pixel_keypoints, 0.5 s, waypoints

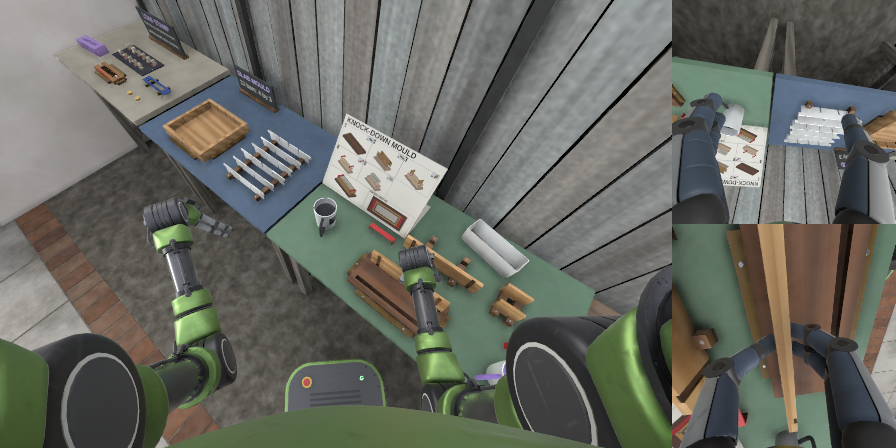R 249 187 962, -4 59 80, -65 60 -47, 7, tips 0 -14 144, 12 10 146, -12 10 146. L -397 -14 891, 25 17 95, -81 -51 30, 126, tips 0 75 145, 12 -74 147, -12 -74 147. Base. Camera 1824, 0 -51 -86

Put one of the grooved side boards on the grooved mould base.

R579556510571578508569583513t500528484i500475487m500475487 L346480500
